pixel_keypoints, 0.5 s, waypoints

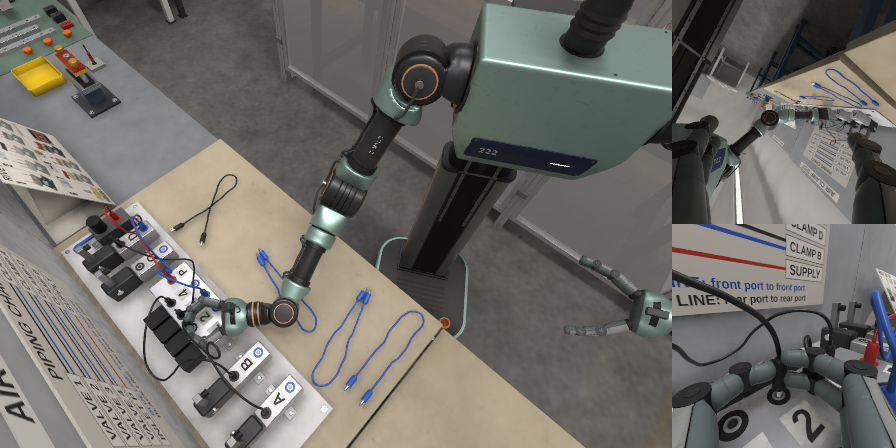R -356 234 867, -99 11 -6, -12 -88 46, 5, tips 0 -16 131, 12 6 133, -12 7 132. L 509 150 761, -84 -21 50, -32 94 -14, 126, tips 0 75 145, 12 -74 147, -12 -74 147. Base. Camera 1780, 2 -51 -86

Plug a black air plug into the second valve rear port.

R401636500350651503351639499t500521485i500483487m500480487 L813634499732656499748556499 B500501500
